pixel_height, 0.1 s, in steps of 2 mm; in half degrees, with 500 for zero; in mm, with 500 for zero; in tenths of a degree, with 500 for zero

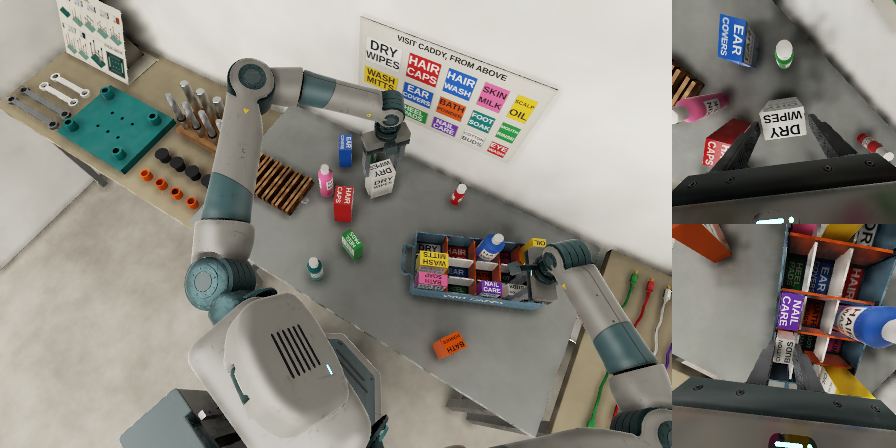R 465 1000 267, 0 100 0, 14 0 99, 32. L 113 958 650, 0 100 0, 95 0 31, 90. Base. Camera 1890, -3 90 43, 100 3 0

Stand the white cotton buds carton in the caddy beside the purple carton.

R514290443500500500513 L380170458500500500497 B500500500
